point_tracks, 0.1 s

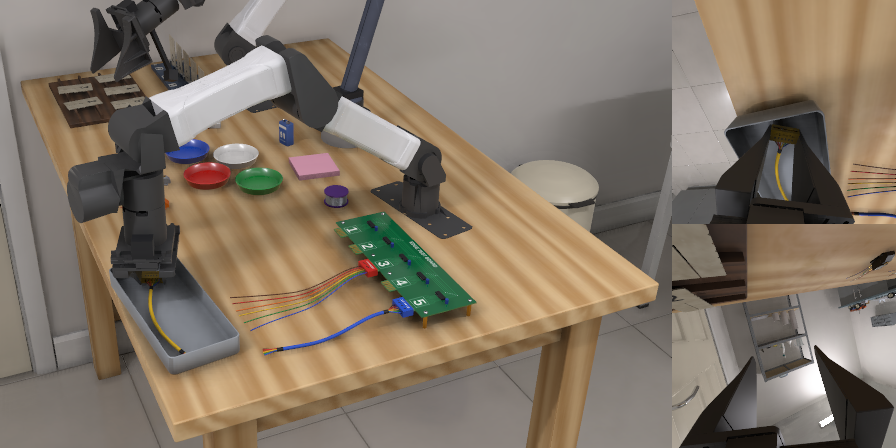R -443 -295 1786, -62 65 -44, 74 30 -60, 75. L -268 77 1345, -4 88 48, 100 -1 9, 31. Camera 767, 1 -86 -51
0: (150.5, 36.6, 1.838)
1: (92.3, 66.2, 1.814)
2: (121.1, 76.1, 1.757)
10: (146.7, 202.7, 1.287)
11: (169.4, 275.2, 1.348)
12: (133.8, 275.6, 1.343)

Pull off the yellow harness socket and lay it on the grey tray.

10: (145.5, 202.7, 1.287)
11: (173.2, 275.2, 1.348)
12: (127.2, 275.7, 1.342)
